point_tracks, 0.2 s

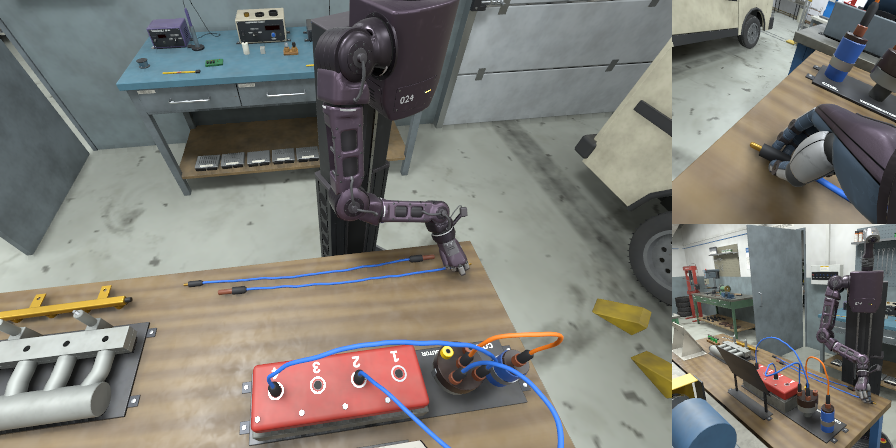R 376 124 917, 40 51 76, 21 76 -61, 9, tips 12 29 104, 20 51 105, 5 51 103, -8 34 52, -17 33 47. Base. Camera 803, -1 -64 -77
0: (455.3, 246.3, 0.826)
1: (456.9, 260.0, 0.926)
2: (461.3, 268.1, 0.909)
3: (0.012, 0.029, 0.104)
4: (0.020, 0.051, 0.105)
5: (0.005, 0.051, 0.103)
6: (-0.008, 0.034, 0.052)
7: (-0.017, 0.033, 0.047)
base: (0.000, 0.000, 0.000)

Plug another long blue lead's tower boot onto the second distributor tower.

0: (456.7, 243.1, 0.813)
1: (458.6, 258.7, 0.911)
2: (461.8, 264.3, 0.898)
3: (0.015, 0.045, 0.098)
4: (0.018, 0.041, 0.102)
5: (0.005, 0.044, 0.102)
6: (-0.008, 0.034, 0.050)
7: (-0.017, 0.033, 0.045)
